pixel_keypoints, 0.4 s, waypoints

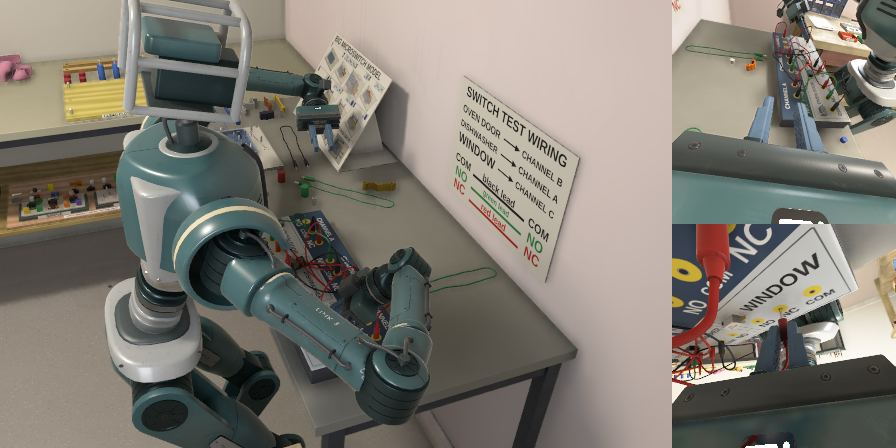R -20 184 1232, -72 50 48, -16 55 -82, 11. L -32 -197 1611, 16 82 -55, -98 8 -16, 27. Base. Camera 1750, 3 -82 -57

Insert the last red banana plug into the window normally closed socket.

R535603503489639500487650507 L480331500
